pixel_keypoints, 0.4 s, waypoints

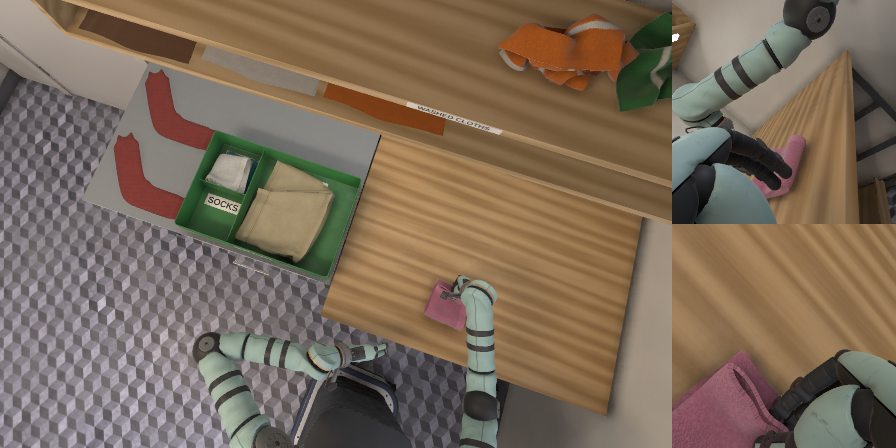R 373 222 1236, -15 58 80, 33 -73 60, 4, tips 13 27 106, 18 44 105, 3 43 106. L 110 369 1144, 37 13 92, -91 25 33, 52, tips 12 -7 105, 18 -72 105, 3 -72 105. Base. Camera 2073, 0 -21 -98

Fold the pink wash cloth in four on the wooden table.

R631574507614604508615598504t500505499i500499500m500499499 L523697500524688501549683499t500500500i500501500m500501500
